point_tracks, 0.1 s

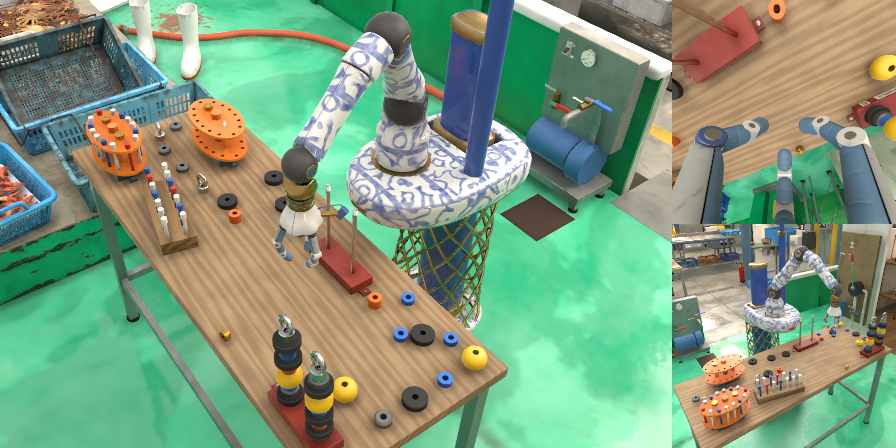R -76 68 1599, -1 74 67, -39 61 -69, 40, tips 0 -28 146, 24 14 146, -24 15 147. Base. Camera 1326, 1 -74 -67
0: (300.0, 213.0, 1.519)
1: (306.9, 244.7, 1.620)
2: (295.5, 262.0, 1.579)
3: (0.000, -0.028, 0.146)
4: (0.024, 0.014, 0.146)
5: (-0.024, 0.015, 0.147)
base: (0.000, 0.000, 0.000)

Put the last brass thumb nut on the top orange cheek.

0: (289.5, 221.6, 1.523)
1: (298.8, 253.8, 1.621)
2: (283.5, 269.5, 1.584)
3: (0.000, -0.028, 0.147)
4: (0.025, 0.014, 0.147)
